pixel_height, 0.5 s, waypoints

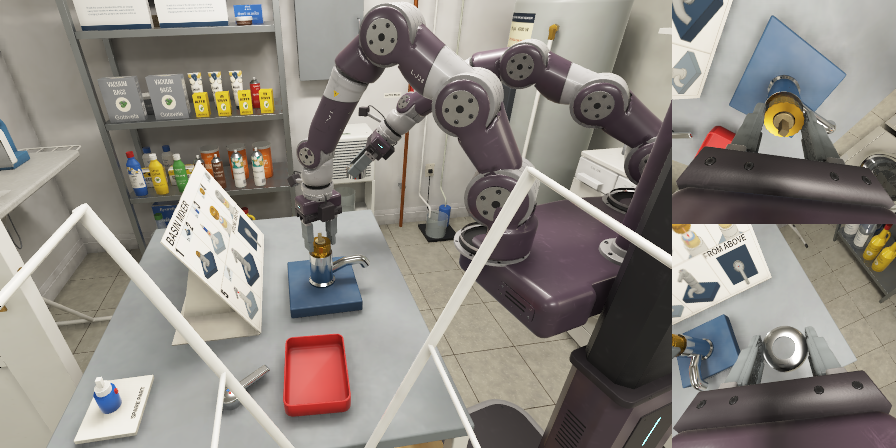R 44 415 1027, -65 75 9, 14 0 99, 54. L -50 496 769, -1 100 0, 86 0 51, 49. Base. Camera 643, -1 50 86, 100 3 0

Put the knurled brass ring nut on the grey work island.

R354167228500500500490 L319239151500468500490 B500500499
